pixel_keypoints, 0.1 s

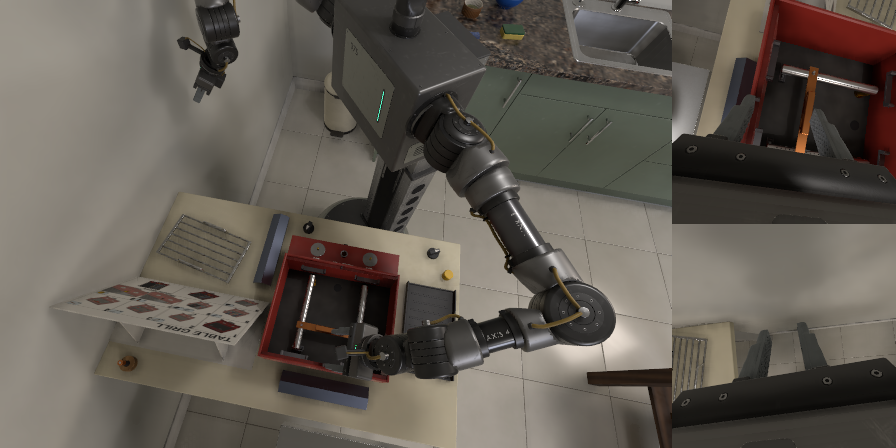R -421 -403 1023, -58 31 75, 10 -89 44, 33. L -4 301 799, -61 24 75, 19 -88 44, 69. Base. Camera 1027, 5 -44 -90

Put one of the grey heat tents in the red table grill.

R375266500 L536735456505694465497761459 B500500500
